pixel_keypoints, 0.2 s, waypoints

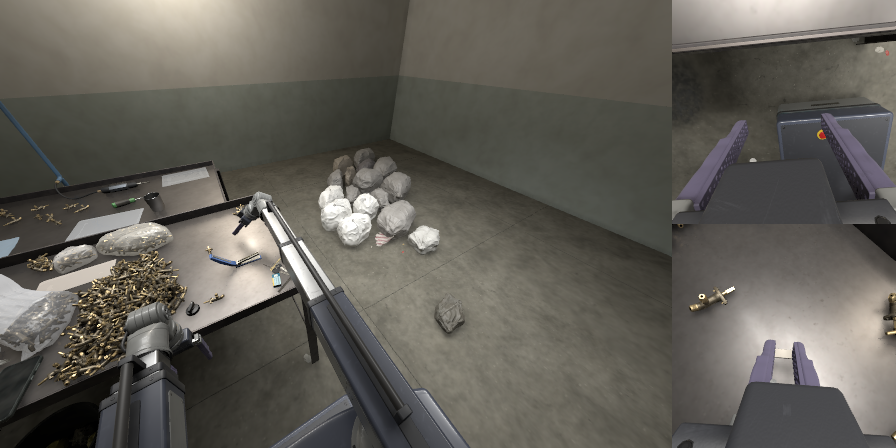R -451 31 1018, -67 51 54, 16 -61 78, 18. L -415 401 644, 0 79 61, 87 -30 39, 80. Camera 1396, 0 -79 -61

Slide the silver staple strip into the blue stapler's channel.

R414493466399512479403506468 L337677500
